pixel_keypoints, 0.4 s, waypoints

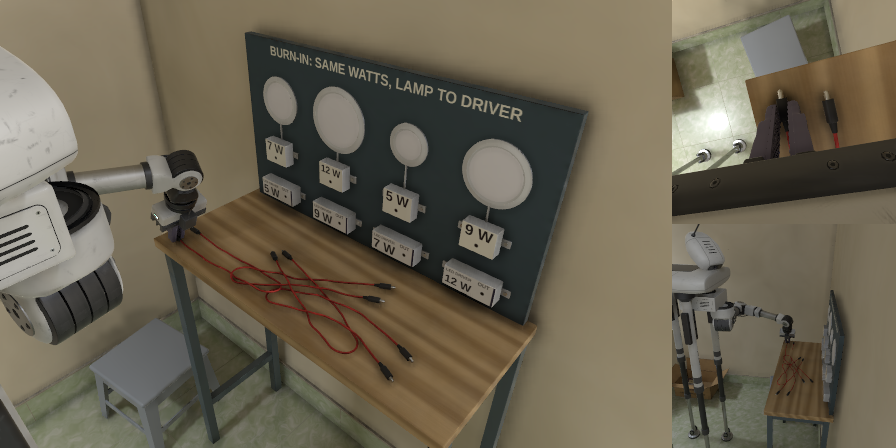R -376 25 1167, -31 60 74, 69 -40 61, 10. Base. Camera 680, 0 -83 -55

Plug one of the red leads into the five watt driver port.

R345452472340502480347497474 B500500500
